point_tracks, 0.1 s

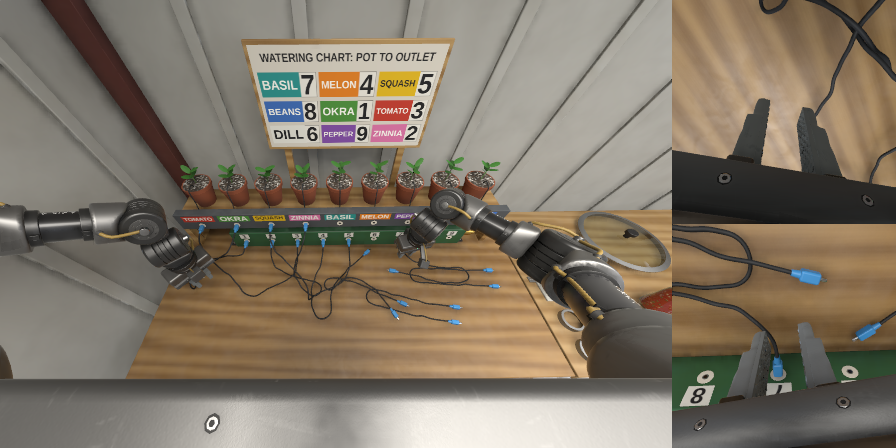R 244 103 791, -3 48 88, -97 18 -14, 27. L -408 170 690, -8 56 82, 63 -61 48, 27. Base. Head 0 52. Camera 780, 0 -62 -79
0: (416.0, 237.8, 0.686)
1: (410.2, 250.9, 0.795)
2: (397.9, 253.6, 0.788)
10: (183.8, 262.0, 0.591)
11: (209.2, 272.8, 0.701)
12: (195.3, 283.9, 0.678)
base: (0.000, 0.000, 0.000)
head: (-0.001, 0.906)

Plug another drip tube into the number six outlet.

0: (412.9, 243.7, 0.673)
1: (409.6, 260.7, 0.772)
2: (398.9, 266.7, 0.758)
10: (183.8, 261.9, 0.591)
11: (209.1, 272.8, 0.701)
12: (195.3, 283.9, 0.678)
